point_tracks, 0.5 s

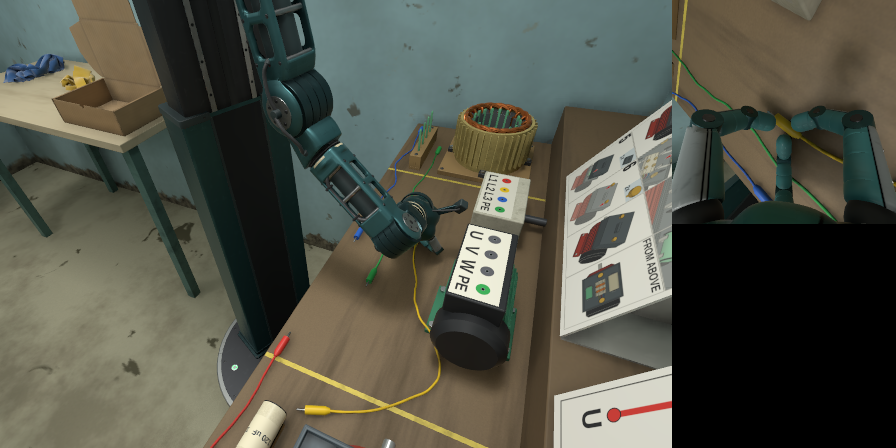R 186 27 858, 27 32 91, -34 91 -23, 21, tips 0 -19 136, 16 9 136, -16 9 136. Base. Camera 1355, -5 -76 -65
0: (413.1, 216.8, 0.749)
1: (420.2, 226.6, 0.862)
2: (415.0, 243.3, 0.853)
3: (0.000, -0.019, 0.136)
4: (0.016, 0.009, 0.136)
5: (-0.016, 0.009, 0.136)
base: (0.000, 0.000, 0.000)

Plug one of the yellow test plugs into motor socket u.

0: (413.9, 217.1, 0.749)
1: (420.6, 225.0, 0.864)
2: (414.7, 245.2, 0.852)
3: (0.000, -0.023, 0.137)
4: (0.019, 0.011, 0.136)
5: (-0.019, 0.012, 0.136)
